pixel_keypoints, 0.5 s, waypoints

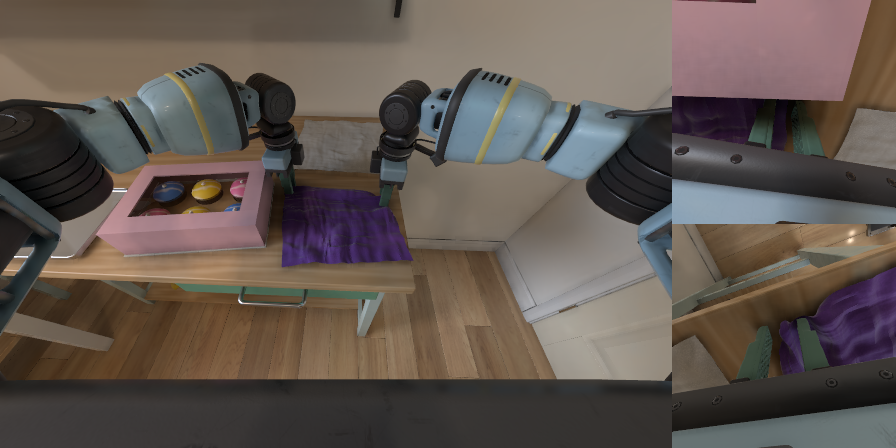R 118 -69 545, 0 61 79, -14 78 -61, 30. L -116 -96 568, 1 62 78, 12 -78 62, 19. Base. Head 0 52. Camera 403, 0 -62 -79

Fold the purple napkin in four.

R556386522547434531547466503 L446374515457426523451450502 B500500500 E500500
